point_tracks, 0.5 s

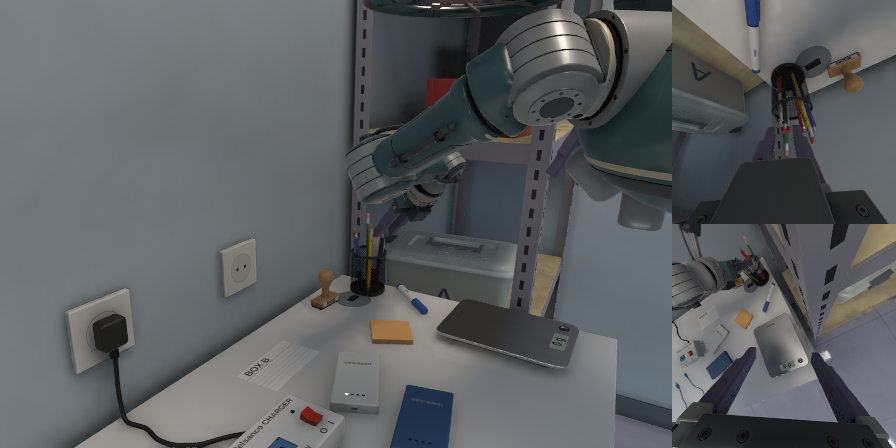R 407 -85 830, -42 82 39, 83 17 52, 80. L 106 12 1000, -36 51 78, -88 10 -47, 25. Camera 434, 2 -96 -28
0: (613.1, 111.3, 0.783)
1: (551.8, 167.5, 0.803)
2: (584.9, 180.6, 0.856)
10: (412.8, 196.7, 0.907)
11: (376.3, 229.7, 0.990)
12: (394.0, 227.4, 1.011)

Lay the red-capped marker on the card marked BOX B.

0: (613.0, 111.3, 0.783)
1: (551.7, 167.5, 0.803)
2: (584.8, 180.6, 0.856)
10: (403.6, 206.5, 0.932)
11: (369.1, 237.4, 1.017)
12: (386.5, 234.6, 1.037)
